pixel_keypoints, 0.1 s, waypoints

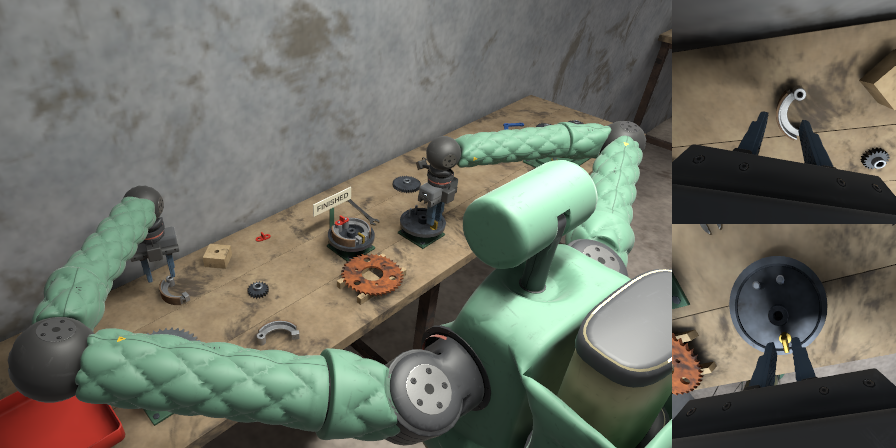R 278 -16 1498, 0 80 60, 75 -39 53, 22. L -436 124 1321, 0 81 59, 93 -21 29, 44. Camera 1777, 0 -80 -59

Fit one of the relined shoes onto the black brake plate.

R599431487589490487598481488 L315516500338568500312577500
